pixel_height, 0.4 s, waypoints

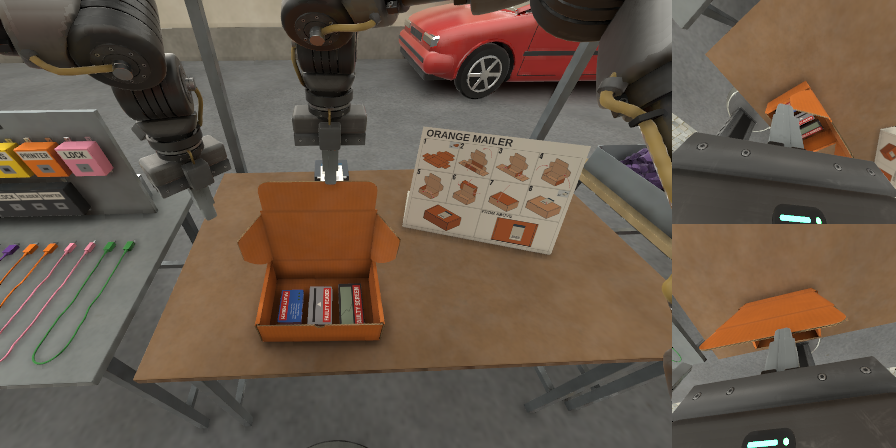R -10 287 417, 0 100 0, 100 0 2, 0. L -229 326 364, -1 100 0, 70 0 71, 0. Base. Camera 614, 0 70 71, 100 0 0

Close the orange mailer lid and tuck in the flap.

R329187321500500500500 L207210288 B500500500
